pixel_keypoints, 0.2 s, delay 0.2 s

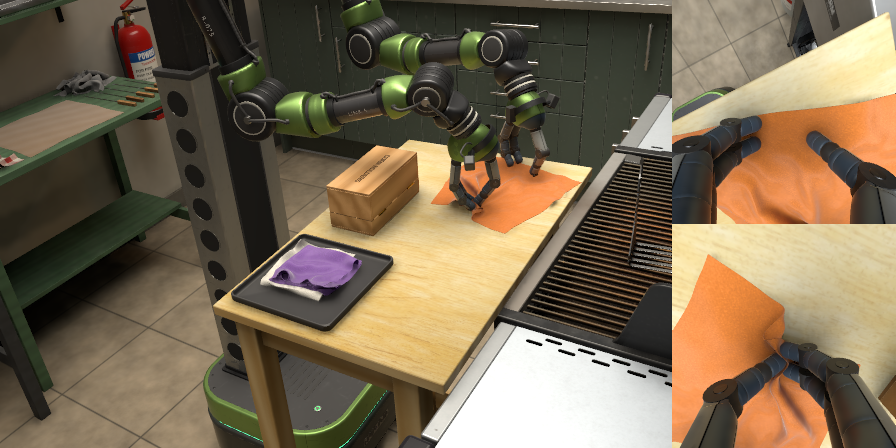R 261 -46 1341, 11 85 51, -98 2 19, 0, tips 0 -7 146, 12 5 147, -12 4 147. L 384 -124 1447, 11 86 51, 44 41 -80, 44, tips 0 31 145, 12 -30 146, -12 -30 146. Base. Camera 687, -11 -85 -51

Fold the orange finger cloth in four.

R635377500t500518491i500488494m500485493 L687327500694416503678402498t500494500i500505500m500506500 B500500500
